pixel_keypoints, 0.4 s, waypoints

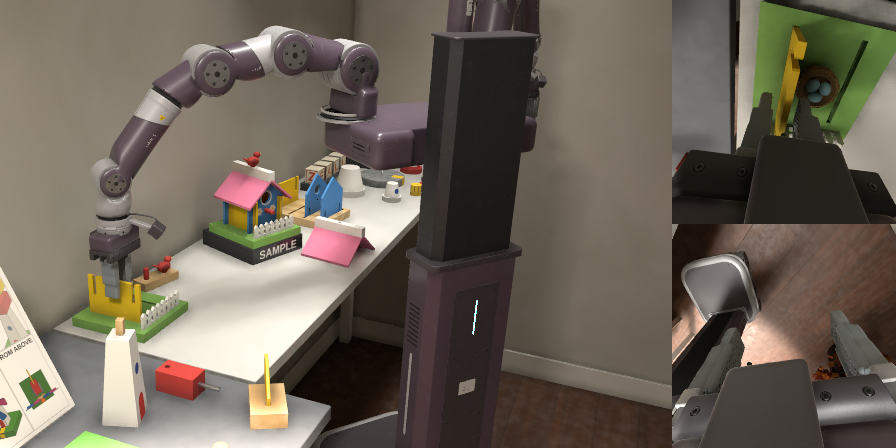R 490 -273 2097, -4 94 35, 86 -15 49, 94. L -426 125 1507, -4 94 35, 36 -31 88, 26. Base. Camera 734, 4 -94 -34

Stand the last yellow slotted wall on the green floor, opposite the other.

R683284500662352500693347500 L278493496289573496275587496 B500500500
